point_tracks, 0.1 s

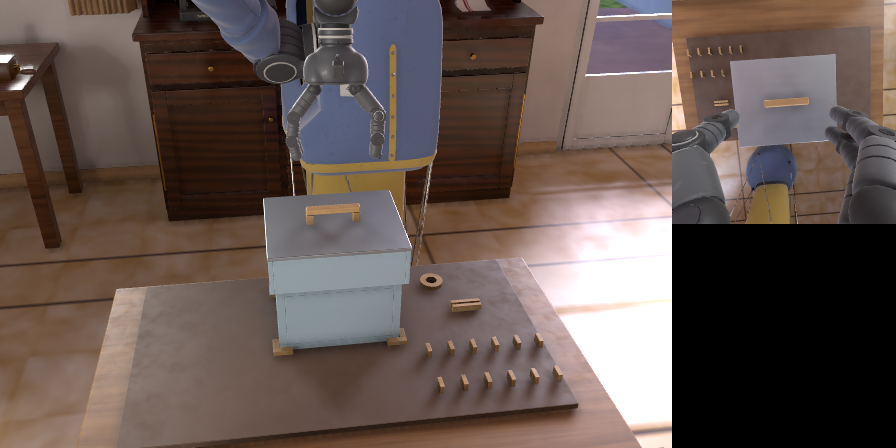R 0 -137 1208, 0 96 28, -100 0 1, 118, tips 0 -71 177, 15 70 178, -15 69 178. Base. Camera 893, -1 -85 -53
0: (334.8, 78.0, 1.175)
1: (373.5, 146.5, 1.207)
2: (296.4, 146.5, 1.209)
3: (0.000, -0.071, 0.177)
4: (0.015, 0.070, 0.178)
5: (-0.015, 0.069, 0.178)
base: (0.000, 0.000, 0.000)

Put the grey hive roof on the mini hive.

0: (334.8, 69.7, 1.168)
1: (373.7, 138.9, 1.201)
2: (295.8, 138.7, 1.202)
3: (0.000, -0.072, 0.177)
4: (0.015, 0.070, 0.179)
